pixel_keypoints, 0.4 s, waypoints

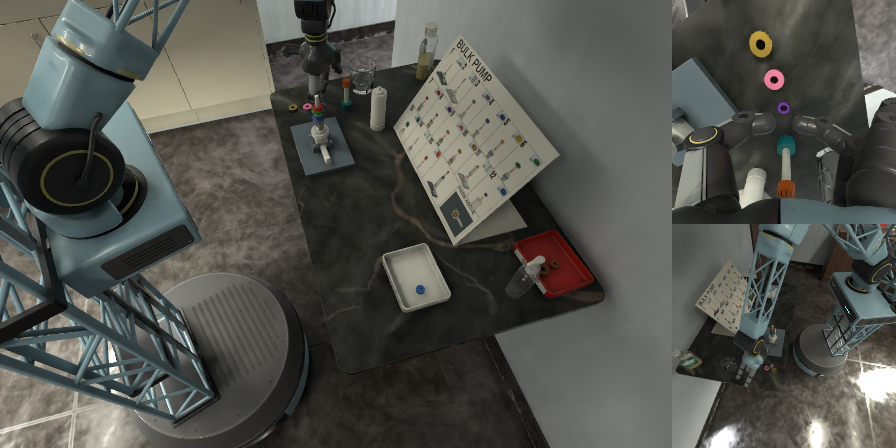R -45 -392 1177, 4 56 83, 24 -81 54, 21, tips 0 -23 158, 30 123 159, 0 21 160, -30 121 160. Camera 1551, -4 -55 -83

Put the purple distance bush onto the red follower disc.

R481255501483312504486303499t500500500i500502498m500500500r500505495
